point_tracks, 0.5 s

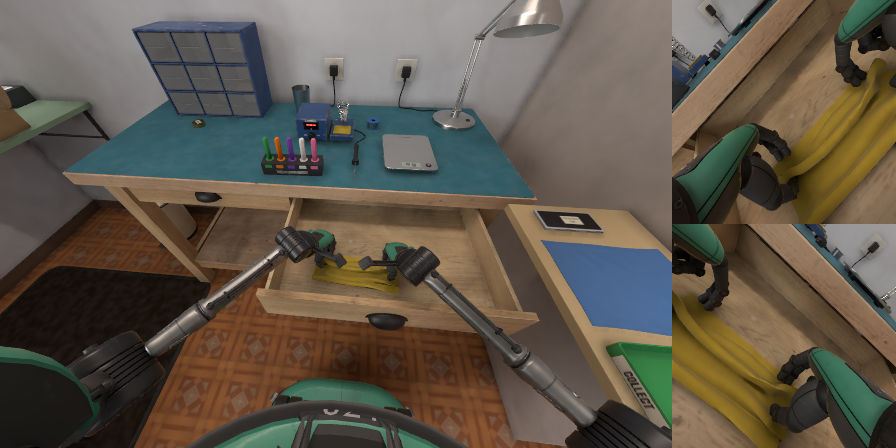R 155 133 657, 1 66 75, 5 -75 66, 34, tips 15 23 124, 23 71 126, 6 71 126, -10 40 65, -21 39 59. L -34 103 685, 1 65 76, -41 69 -59, 36, tips 15 -21 124, 24 -73 126, 7 -72 125, -10 -40 66, -22 -39 59. Base. Head 5 44. Camera 1326, -1 -65 -76
0: (395.8, 244.3, 0.567)
1: (388.9, 276.8, 0.639)
2: (387.0, 260.7, 0.675)
3: (0.015, 0.023, 0.124)
4: (0.023, 0.071, 0.126)
5: (0.006, 0.071, 0.126)
6: (-0.010, 0.040, 0.065)
7: (-0.021, 0.039, 0.059)
10: (322.0, 232.2, 0.594)
11: (319.8, 263.9, 0.668)
12: (327.9, 249.5, 0.702)
13: (0.015, -0.021, 0.124)
14: (0.024, -0.073, 0.126)
15: (0.007, -0.072, 0.125)
16: (-0.010, -0.040, 0.066)
17: (-0.022, -0.039, 0.059)
base: (0.000, 0.000, 0.000)
head: (0.088, 0.769)

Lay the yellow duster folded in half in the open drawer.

0: (396.4, 241.9, 0.560)
1: (389.4, 275.1, 0.632)
2: (387.4, 258.8, 0.668)
3: (0.015, 0.022, 0.124)
4: (0.023, 0.072, 0.126)
6: (-0.010, 0.041, 0.067)
10: (322.1, 230.0, 0.588)
11: (319.9, 262.3, 0.662)
12: (328.1, 247.8, 0.696)
14: (0.024, -0.072, 0.126)
15: (0.006, -0.073, 0.125)
17: (-0.021, -0.040, 0.059)
